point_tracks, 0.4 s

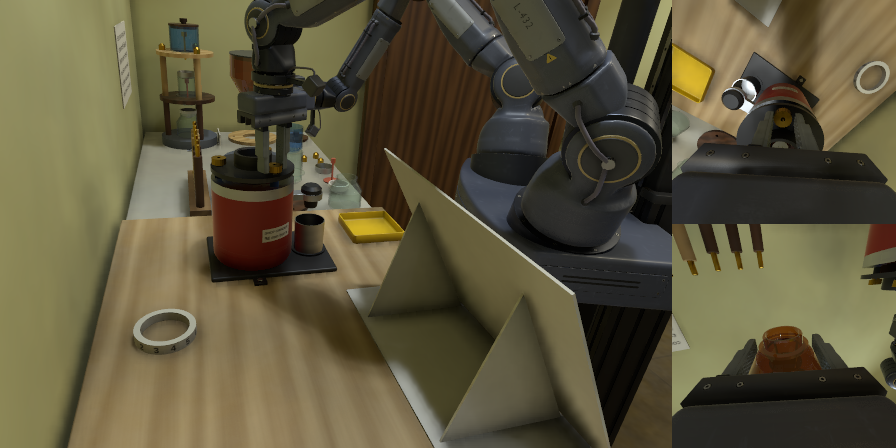R -178 -287 1071, -85 16 -50, 53 40 -75, 79. L -109 -104 819, -7 90 43, -69 27 -67, 29. Base. Camera 470, 7 -90 -42
0: (303.0, 94.3, 1.132)
1: (247.5, 91.7, 1.108)
2: (265.2, 100.3, 1.034)
10: (272.3, 91.3, 0.767)
11: (260.2, 165.0, 0.802)
12: (282.5, 159.8, 0.835)
base: (0.000, 0.000, 0.000)

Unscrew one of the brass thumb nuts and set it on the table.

0: (302.4, 94.4, 1.131)
1: (247.1, 91.8, 1.107)
2: (264.4, 100.3, 1.034)
10: (283.8, 93.4, 0.764)
11: (270.7, 167.2, 0.799)
12: (292.2, 162.1, 0.831)
base: (0.000, 0.000, 0.001)
